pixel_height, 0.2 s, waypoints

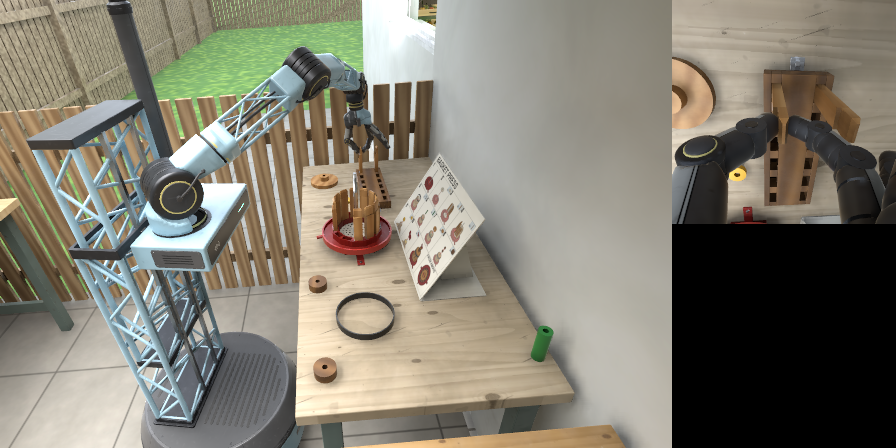R 68 684 1652, 8 100 1, 100 -8 5, 3, tips 0 -16 175, 30 112 167, 0 11 177, -30 112 167. Base. Camera 829, -3 54 84, 100 6 0

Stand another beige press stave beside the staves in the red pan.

R360147146499500500497t500514494i500492505m500480490r500492505 B500500500
